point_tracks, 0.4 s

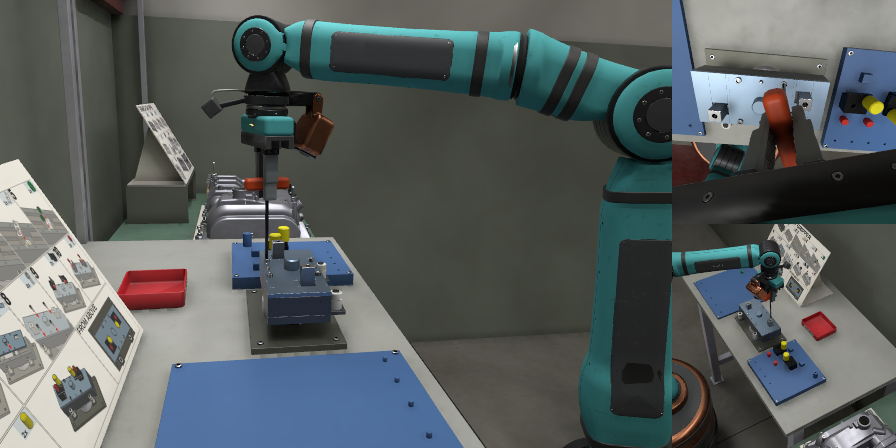R -113 -53 865, -3 97 23, -48 -22 85, 17. Camera 1241, 3 -97 -23
0: (265.3, 115.2, 0.837)
1: (270.0, 192.3, 0.850)
2: (261.5, 188.6, 0.881)

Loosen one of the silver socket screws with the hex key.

0: (266.0, 113.3, 0.838)
1: (268.2, 189.6, 0.858)
2: (263.6, 187.6, 0.875)
